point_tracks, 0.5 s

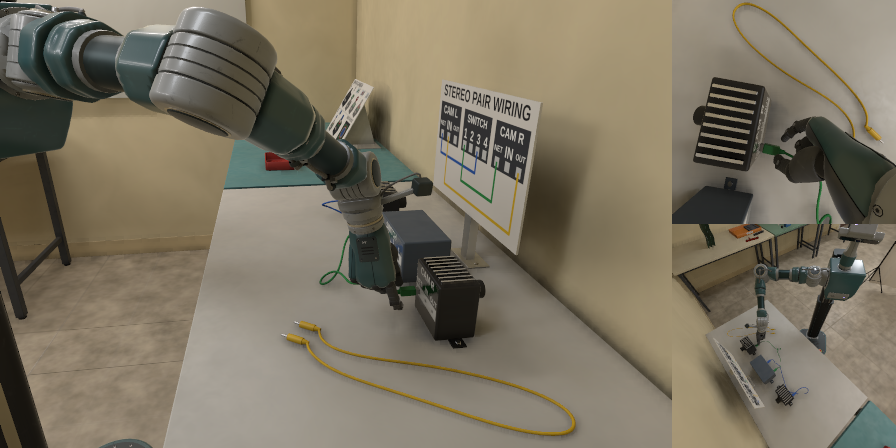R 106 104 825, 37 44 82, -7 89 -45, 3, tips 20 47 122, 22 88 125, 5 40 64, -10 37 59, -21 38 54. Base. Camera 463, 0 -93 -37
0: (374.4, 255.3, 0.727)
1: (394.5, 275.3, 0.830)
2: (394.3, 287.4, 0.820)
3: (0.020, 0.047, 0.122)
4: (0.022, 0.088, 0.125)
5: (0.005, 0.040, 0.064)
6: (-0.010, 0.037, 0.059)
7: (-0.021, 0.038, 0.054)
base: (0.000, 0.000, 0.000)

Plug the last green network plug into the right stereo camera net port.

0: (368.3, 244.1, 0.745)
1: (391.7, 276.0, 0.836)
2: (392.1, 286.9, 0.822)
7: (-0.020, 0.037, 0.055)
